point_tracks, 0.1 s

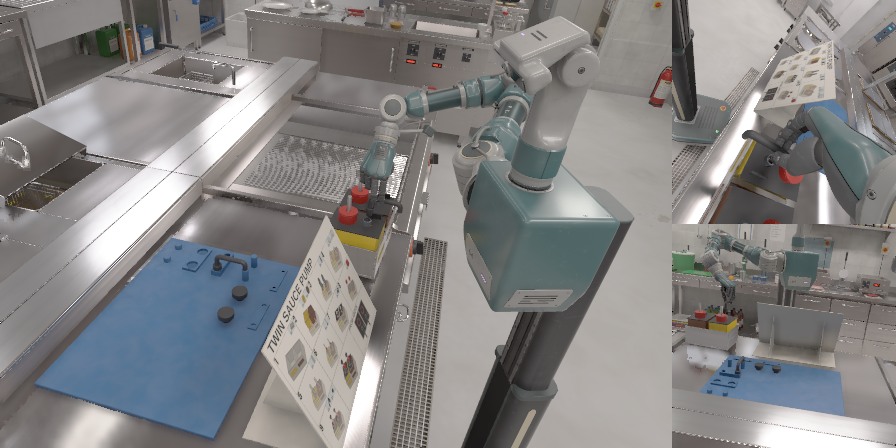R 113 -71 1282, -6 80 59, -32 55 -77, 7, tips 15 36 124, 23 57 125, 6 57 125, -10 42 56, -22 41 51. Base. Camera 892, 8 -82 -57
0: (383.8, 155.3, 1.211)
1: (379.7, 193.4, 1.292)
2: (377.1, 198.6, 1.272)
3: (0.015, 0.036, 0.124)
4: (0.023, 0.057, 0.125)
5: (0.006, 0.057, 0.125)
6: (-0.010, 0.042, 0.056)
7: (-0.022, 0.041, 0.051)
base: (0.000, 0.000, 0.000)

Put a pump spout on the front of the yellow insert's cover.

0: (383.5, 156.8, 1.211)
1: (378.7, 195.3, 1.290)
2: (376.8, 199.2, 1.275)
3: (0.018, 0.054, 0.117)
4: (0.022, 0.048, 0.122)
5: (0.005, 0.048, 0.121)
6: (-0.010, 0.043, 0.056)
7: (-0.021, 0.041, 0.052)
